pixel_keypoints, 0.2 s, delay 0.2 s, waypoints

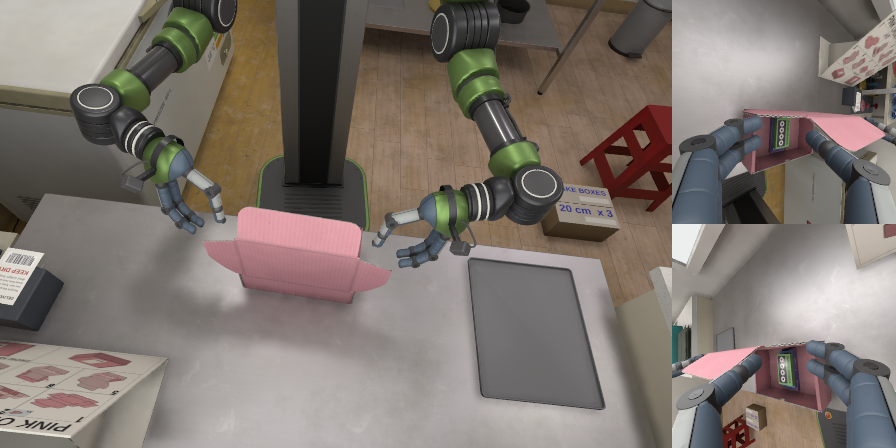R -230 -9 684, 43 82 39, -83 19 52, 48, tips 0 -33 145, 12 32 146, -12 32 147. L 101 44 682, -68 54 50, -73 -46 -50, 47, tips 0 33 145, 12 -32 147, -12 -32 147. Base. Camera 1624, 8 -51 -85

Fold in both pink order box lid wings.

R335414501383497538350513487t500500500i500500500m500500500 L603486504542531540573570490t500500500i500500500m500500500 B500500500
